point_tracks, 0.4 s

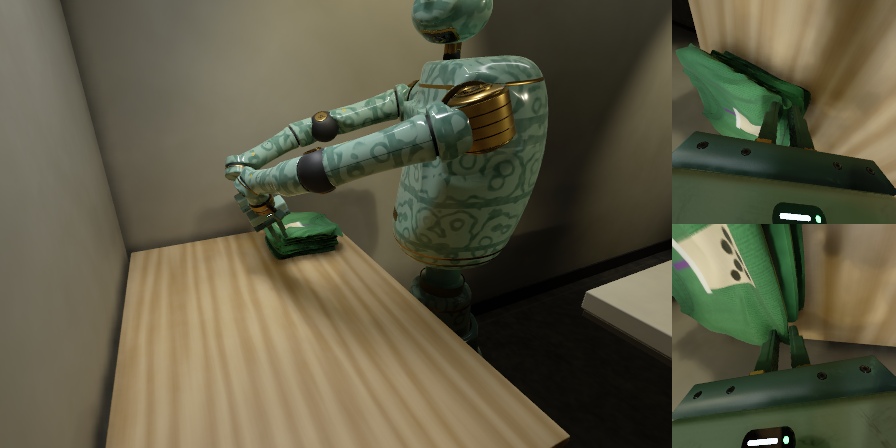R -241 -25 1229, 26 68 68, -84 51 -19, 16. L -169 35 1096, 26 69 68, -84 51 -18, 16. Base. Camera 560, 0 -92 -40
0: (249.7, 189.6, 1.147)
1: (269.0, 213.2, 1.232)
2: (259.9, 218.4, 1.226)
10: (264.0, 206.3, 1.015)
11: (274.5, 237.6, 1.093)
12: (284.7, 231.6, 1.100)
base: (0.000, 0.000, 0.000)

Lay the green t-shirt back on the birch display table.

0: (248.9, 187.9, 1.144)
1: (270.1, 210.9, 1.231)
2: (256.2, 218.5, 1.221)
10: (263.3, 204.4, 1.012)
11: (270.7, 237.7, 1.088)
12: (286.0, 229.0, 1.098)
